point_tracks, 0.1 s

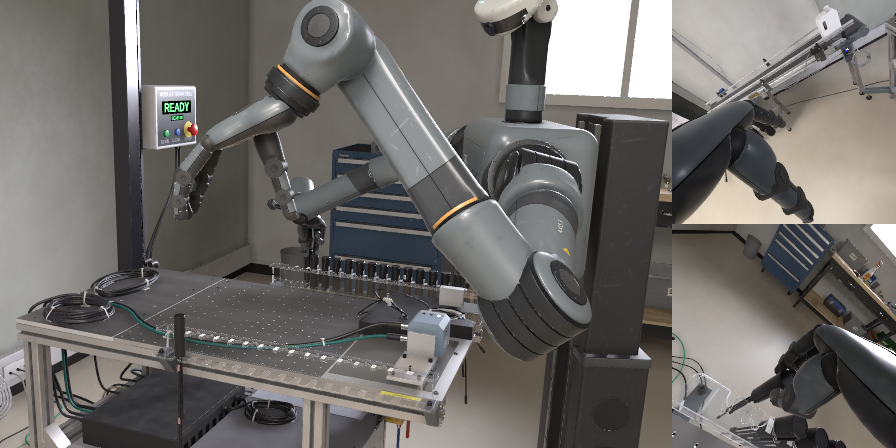R -81 83 2004, -3 98 21, 35 -19 92, 17, tips 16 28 123, 25 63 125, 6 62 124, -14 43 56. L -113 -19 801, -3 98 21, 100 4 -3, 96, tips 17 13 122, 29 -106 123, 6 -107 125, -18 -107 121. Base. Camera 570, 3 -98 -21
0: (308.2, 211.2, 1.978)
1: (304.7, 253.0, 1.987)
2: (309.7, 250.0, 2.021)
3: (0.016, 0.028, 0.123)
4: (0.025, 0.063, 0.125)
5: (0.006, 0.062, 0.124)
6: (-0.014, 0.043, 0.056)
10: (238.5, 102.4, 0.775)
11: (288.0, 208.7, 0.799)
12: (188.9, 204.9, 0.802)
13: (0.017, 0.013, 0.122)
14: (0.029, -0.106, 0.123)
15: (0.006, -0.107, 0.125)
16: (-0.018, -0.107, 0.121)
base: (0.000, 0.000, 0.000)

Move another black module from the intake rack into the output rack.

0: (307.6, 211.5, 1.973)
1: (305.2, 252.8, 1.989)
2: (308.2, 251.1, 2.009)
3: (0.019, 0.051, 0.116)
4: (0.024, 0.049, 0.120)
5: (0.006, 0.052, 0.120)
6: (-0.013, 0.042, 0.057)
10: (238.3, 102.5, 0.775)
11: (288.0, 208.7, 0.799)
12: (188.9, 205.1, 0.802)
